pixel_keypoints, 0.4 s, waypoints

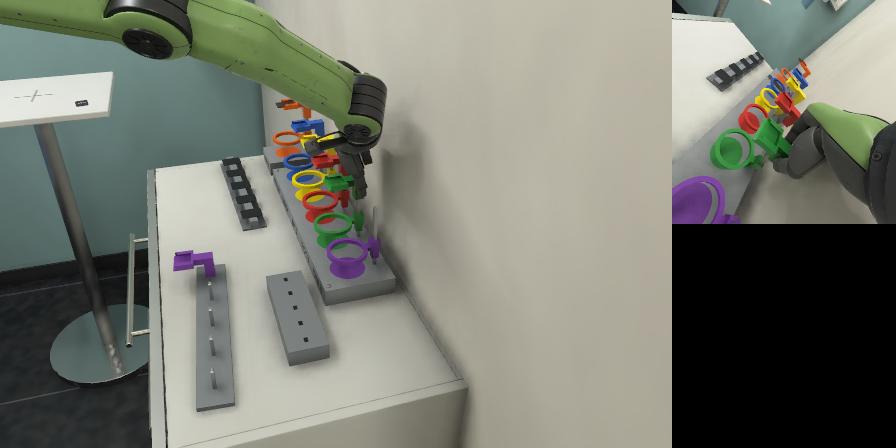R 39 -66 961, 25 75 61, -27 -55 79, 5, tips 16 32 124, 16 59 126, 7 45 62, -10 43 56. Base. Camera 602, 0 -84 -54

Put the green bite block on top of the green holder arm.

R505353500524449498518436502t500497500i500503500m500500500r500499500 B500500500
